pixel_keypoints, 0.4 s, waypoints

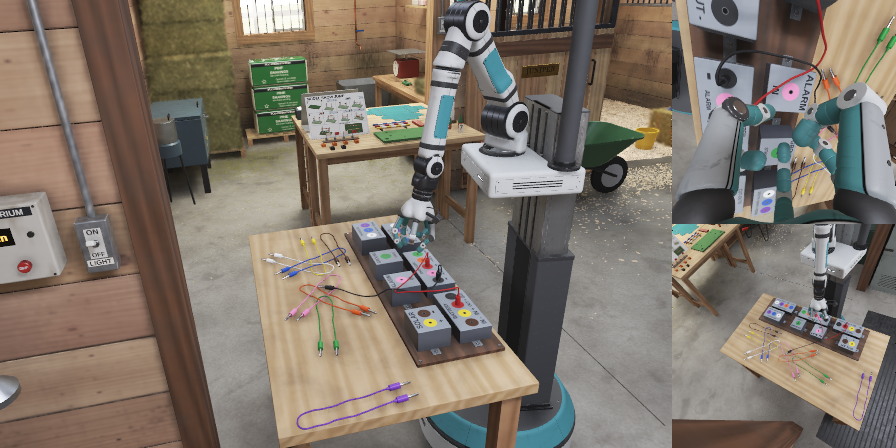R 230 65 1550, -17 94 29, -86 -29 43, 45, tips 0 -31 147, 26 -9 109, 18 25 147, -18 24 146, -26 -9 108. Base. Camera 891, -5 -91 -42

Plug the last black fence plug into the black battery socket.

R539492518533549528513530523t500500501i500500500m500500500r500500500l501500500
